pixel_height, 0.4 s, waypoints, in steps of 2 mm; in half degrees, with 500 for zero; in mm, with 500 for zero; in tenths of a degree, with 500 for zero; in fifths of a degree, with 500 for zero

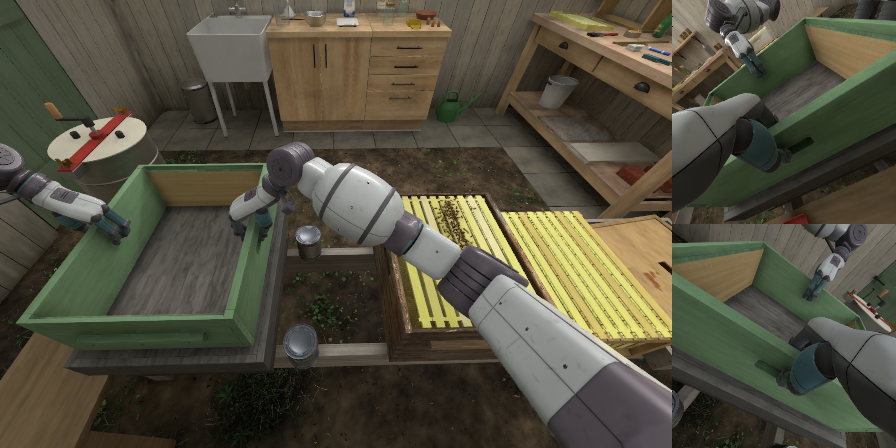R -213 566 451, -1 100 0, -100 -1 -2, 4, tips 22 51 152, 31 75 154, 6 76 154. L -609 564 442, 1 100 0, -100 1 -3, 6, tips 21 -49 152, 29 -75 154, 5 -77 153. Base. Head 0 49. Camera 1419, 0 75 66, 100 0 0

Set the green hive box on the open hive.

R258223452500500498496t503531485i499477491m500487495 L102224454500500502494t505468485i500525490m501510496 B500500500
